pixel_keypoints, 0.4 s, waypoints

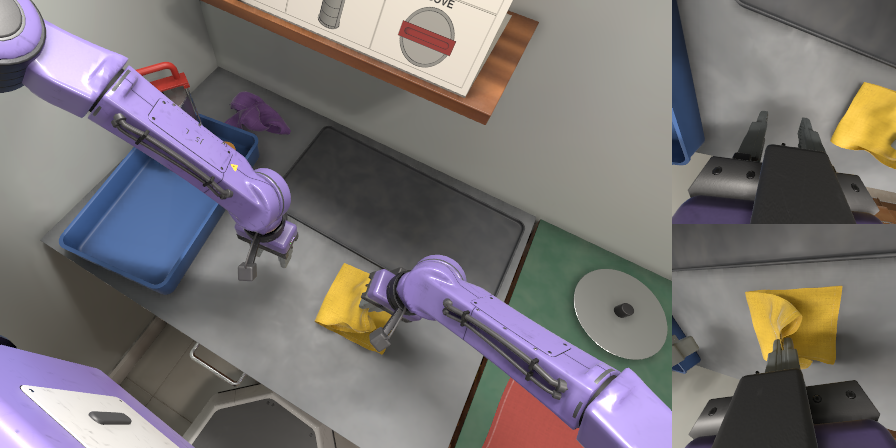R 62 148 746, -38 28 88, 84 50 20, 3. L -122 58 763, -4 45 89, 91 38 -15, 45. Base. Camera 798, 4 -45 -89

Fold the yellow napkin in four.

R567606504527612502539622504 L430503501451554501422533500 B500500500
